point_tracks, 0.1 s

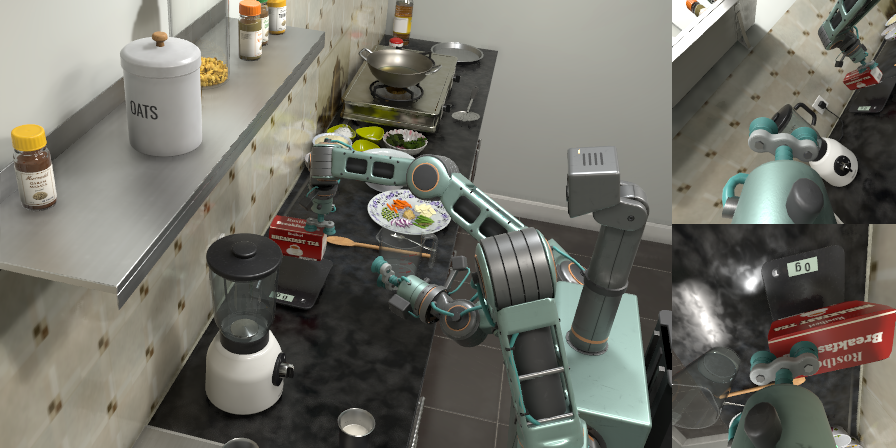R -41 14 1968, -7 83 55, -98 -18 14, 0. L 79 86 1417, -71 -42 56, 25 60 76, 40. Camera 1257, 6 -84 -55
0: (321.9, 187.4, 1.902)
1: (322.7, 229.1, 1.967)
2: (315.0, 227.7, 1.969)
10: (430.9, 302.4, 1.350)
11: (382.3, 279.8, 1.440)
12: (375.5, 261.5, 1.394)

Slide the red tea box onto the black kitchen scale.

0: (318.9, 199.2, 1.925)
1: (320.3, 240.0, 1.989)
2: (312.7, 238.5, 1.993)
10: (431.8, 302.2, 1.350)
11: (383.1, 279.5, 1.440)
12: (376.5, 261.2, 1.394)
